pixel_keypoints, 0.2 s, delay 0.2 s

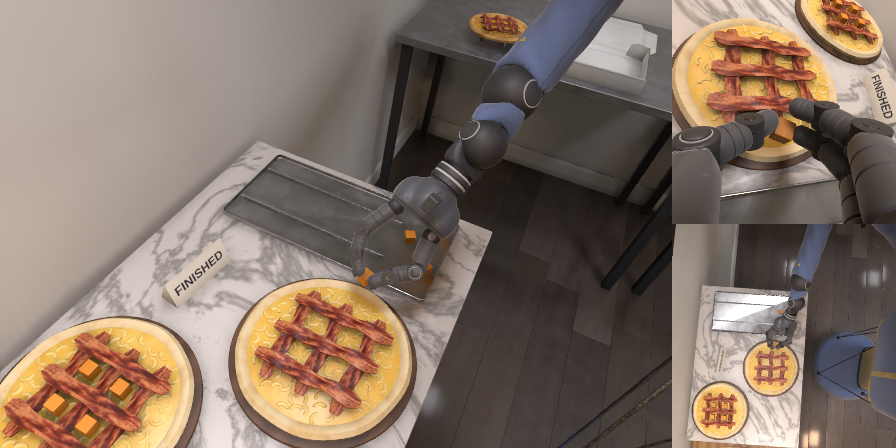R 54 76 766, -65 76 11, -74 -65 16, 10, tips 0 -16 176, 15 14 177, -15 19 178. Base. Camera 702, 6 -69 -72

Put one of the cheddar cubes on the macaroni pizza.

R534516442499624433487614427t500504499i500500501m500495499 B500500500
